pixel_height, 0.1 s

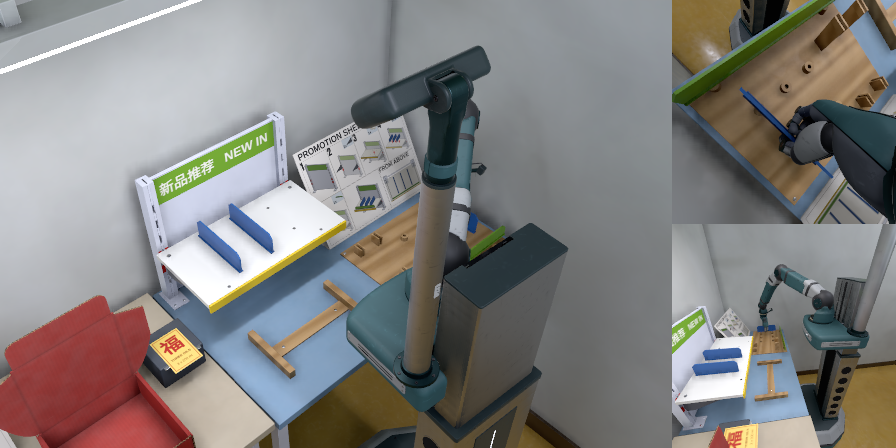R 347 1406 1608, 40 80 46, -53 61 -60, 0, tips 19 61 112, 22 63 89, 5 65 93. Base. Camera 1466, 0 68 74, 100 0 0

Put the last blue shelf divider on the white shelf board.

R454201081500500500500t501507496i500500501m500500500 B500500500
